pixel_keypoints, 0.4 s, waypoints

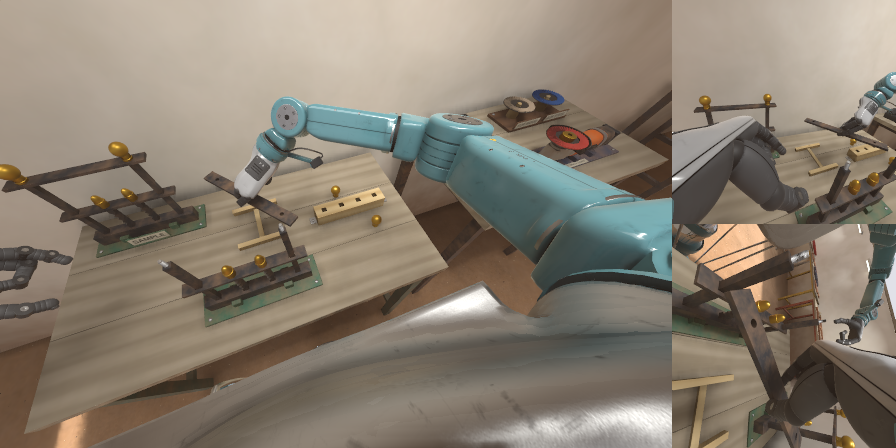R -211 -67 540, -47 23 85, -50 73 -47, 13, tips 16 27 124, 15 65 125, 6 45 63. L -422 85 333, 66 17 73, 35 79 -50, 37, tips 15 -11 124, 15 -83 126, 6 -44 74. Base. Head -21 57. Camera 633, 0 -54 -84

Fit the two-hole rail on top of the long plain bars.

R408398284395450293391462297t501524492i504477491m500500500 L096587500213609503223561497t499500500i500500500m500500500 B500500500 E500500
